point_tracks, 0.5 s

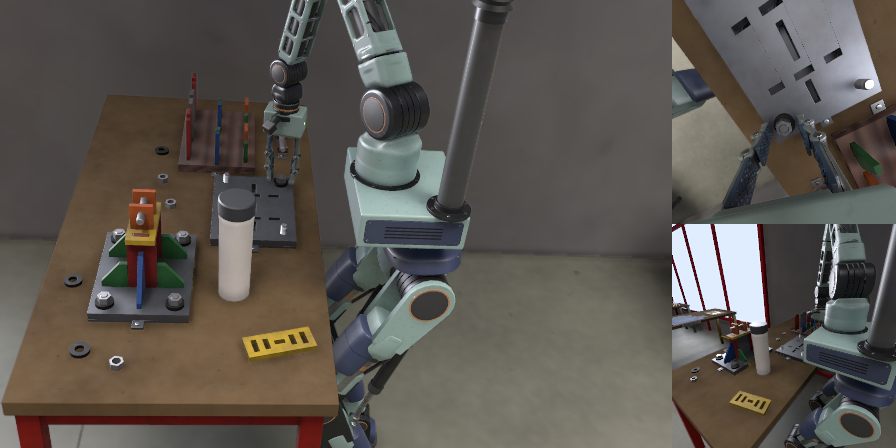R -138 -128 2003, -10 82 56, -98 -17 8, 44. Base. Camera 1839, 10 -82 -56
0: (283.4, 130.4, 1.936)
1: (292.7, 174.5, 2.001)
2: (268.2, 170.2, 2.006)
base: (0.000, 0.000, 0.000)

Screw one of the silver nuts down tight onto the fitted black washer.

0: (283.4, 130.4, 1.936)
1: (286.8, 173.5, 2.002)
2: (274.2, 171.2, 2.005)
